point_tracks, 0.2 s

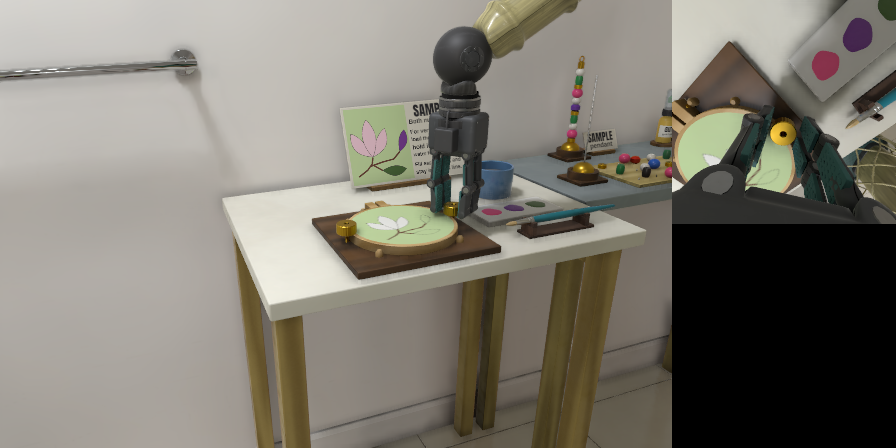R 198 -38 883, 3 93 37, 77 21 -60, 37. Base. Camera 351, -3 -93 -37
0: (457.2, 128.9, 0.838)
1: (438.2, 197.1, 0.900)
2: (469.2, 203.5, 0.866)
base: (0.000, 0.000, 0.000)

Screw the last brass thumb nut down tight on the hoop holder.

0: (456.9, 129.1, 0.838)
1: (435.6, 199.7, 0.890)
2: (470.6, 201.3, 0.876)
